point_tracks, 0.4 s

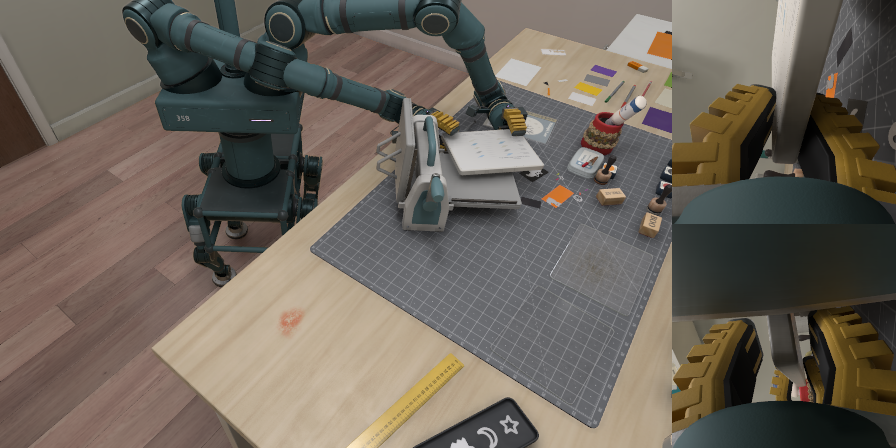R 282 -213 1145, 67 54 -51, 0 69 72, 32. L 448 -218 1152, 11 72 -69, 0 69 72, 10. Camera 769, 0 -69 -73
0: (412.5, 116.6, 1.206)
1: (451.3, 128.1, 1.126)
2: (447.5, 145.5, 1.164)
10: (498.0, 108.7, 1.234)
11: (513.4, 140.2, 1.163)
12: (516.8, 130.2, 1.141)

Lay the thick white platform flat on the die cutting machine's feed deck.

0: (411.2, 115.9, 1.207)
1: (449.8, 127.8, 1.128)
2: (446.2, 144.4, 1.165)
10: (500.2, 110.7, 1.227)
11: (514.9, 141.5, 1.153)
12: (517.7, 133.4, 1.136)
